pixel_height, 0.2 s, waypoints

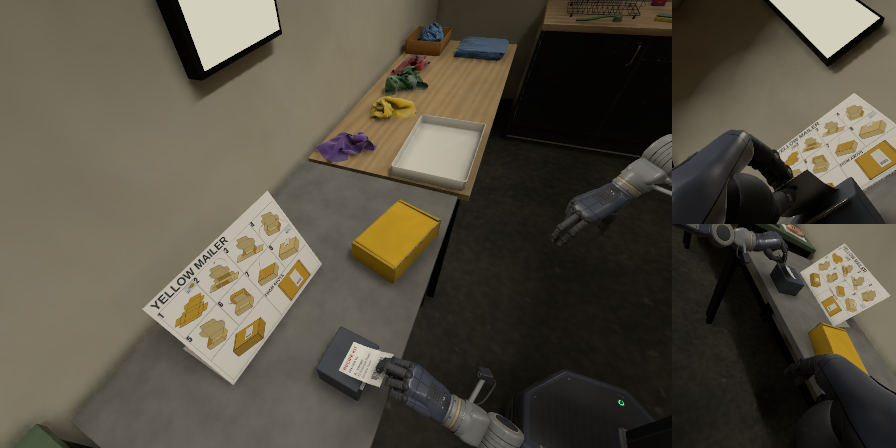R 565 645 521, 0 100 0, -98 0 -20, 96, tips 15 -12 123, 24 106 124, 7 107 125, -10 40 66, -22 39 59. L 47 718 238, -77 47 44, 41 88 -23, 0, tips 15 -45 123, 22 -54 125, 7 -54 124, -10 -43 56, -22 -42 51. Base. Camera 834, -6 72 69, 100 8 0

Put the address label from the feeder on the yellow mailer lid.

R579235189t500499500i500499501m500500500r500500500l500500500 L394367148500501499501t502470483i497518492m498517490r499500500l501500500 B500500500
